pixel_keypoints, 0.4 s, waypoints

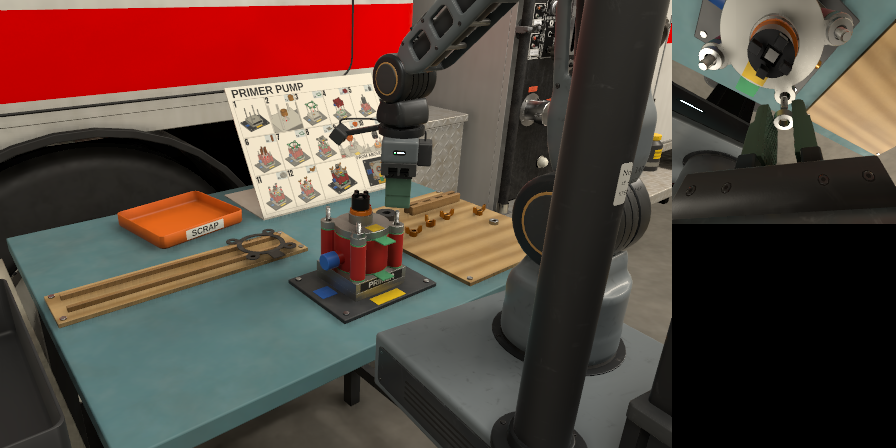R 99 -44 893, -1 92 40, 15 -39 91, 19. Base. Camera 466, 1 -92 -39

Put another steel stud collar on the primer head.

R563357505559469514560463495 B500500500
